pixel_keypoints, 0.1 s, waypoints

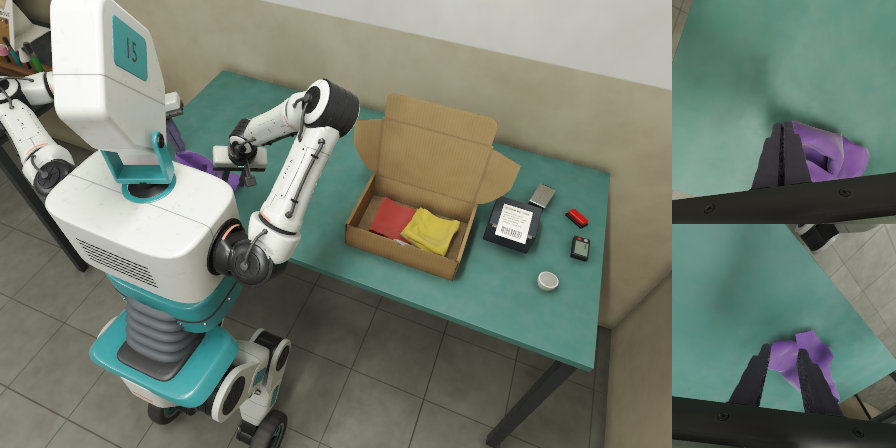R -283 -117 1287, -31 32 90, -94 1 -33, 36. L -469 -234 1403, 17 60 78, 97 -25 -2, 3. Base. Camera 1018, 1 -63 -77

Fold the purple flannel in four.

R395405507404439504384436508 L326335500349380500339384500 B500500500
